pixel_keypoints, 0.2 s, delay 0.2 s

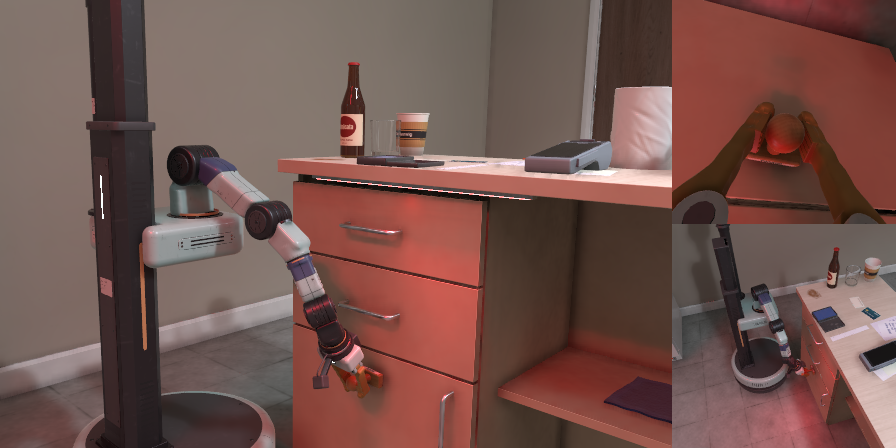R 42 339 1279, 32 78 54, -71 -18 68, 21. Camera 859, 1 -99 -16

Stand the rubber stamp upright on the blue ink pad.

R504683502525741509518736497
